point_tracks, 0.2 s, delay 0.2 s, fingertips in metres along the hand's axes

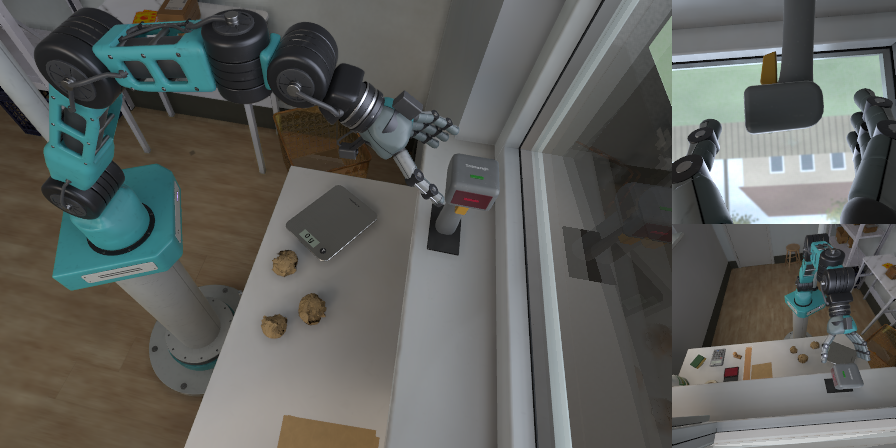R 144 -84 543, 80 45 38, 21 -82 53, 104, tips 0 -59 122, 19 59 123, 0 60 123, -19 59 123. Camera 924, 1 -55 -84
0: (371.7, 115.5, 0.497)
1: (434.0, 198.0, 0.510)
2: (440.3, 132.8, 0.576)
3 thumb: (0.000, -0.059, 0.122)
4 index: (0.019, 0.059, 0.123)
5 middle: (0.000, 0.060, 0.123)
6 ring: (-0.019, 0.059, 0.123)

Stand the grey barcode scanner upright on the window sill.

0: (319.5, 90.0, 0.483)
1: (384.7, 176.4, 0.495)
2: (397.1, 110.9, 0.562)
3 thumb: (0.000, -0.060, 0.122)
6 ring: (-0.019, 0.060, 0.123)
